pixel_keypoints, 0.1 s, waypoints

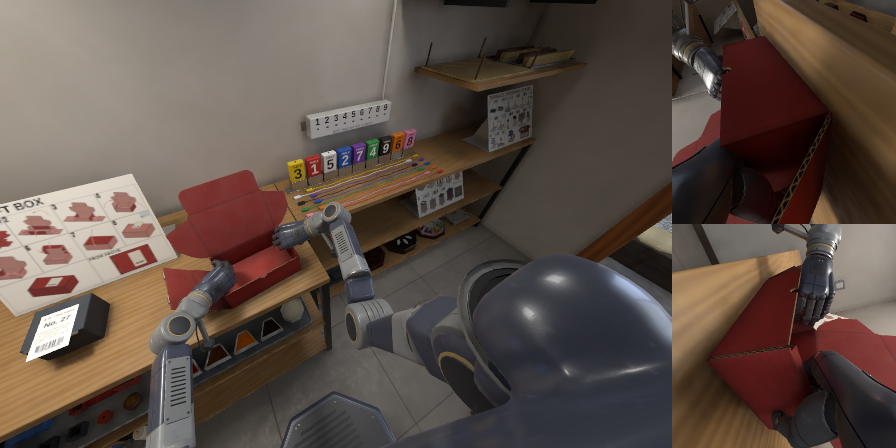R -173 71 784, -41 24 88, -84 27 -47, 5, tips 14 38 123, 21 57 124, 4 59 124, -13 61 122, -28 63 110. L -364 155 696, -55 -19 81, -79 44 -43, 1, tips 10 -38 123, 20 -54 125, 3 -54 126, -12 -55 121, -28 -51 109. Base. Head -28 46. Camera 1475, 0 -69 -72

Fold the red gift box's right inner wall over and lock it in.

R458528505452530504448532511t501506498i500501500m500497498r500495498l501496499 L388601505375579496391568512t505514501i500487501m501486500r500488500l500484500 B500499500
